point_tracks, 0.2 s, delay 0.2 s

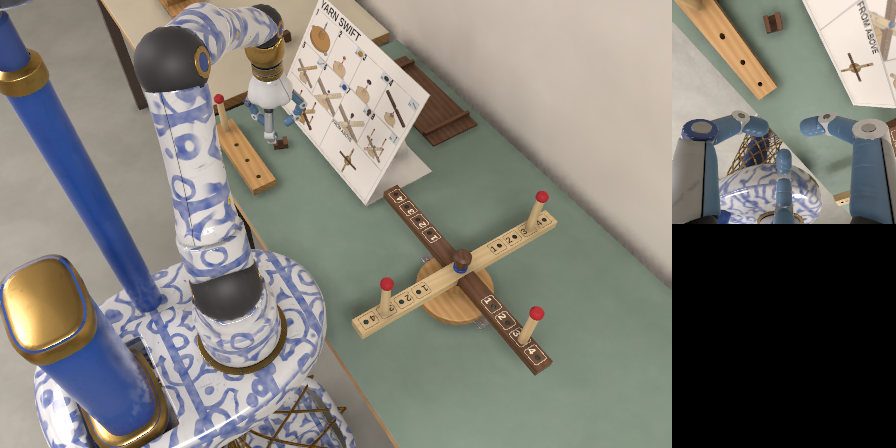R -127 -200 1267, 1 60 80, 83 44 -34, 38, tips 0 -27 132, 24 14 133, -23 13 133. Base. Camera 1103, -2 -59 -81
0: (268.8, 83.3, 1.171)
1: (263.6, 122.7, 1.277)
2: (285.7, 133.3, 1.257)
3: (0.000, -0.027, 0.132)
4: (0.024, 0.014, 0.133)
5: (-0.023, 0.013, 0.133)
base: (0.000, 0.000, 0.000)

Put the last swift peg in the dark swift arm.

0: (240.1, 63.2, 1.222)
1: (237.4, 102.4, 1.329)
2: (258.1, 112.4, 1.309)
4: (0.024, 0.014, 0.132)
5: (-0.023, 0.014, 0.133)
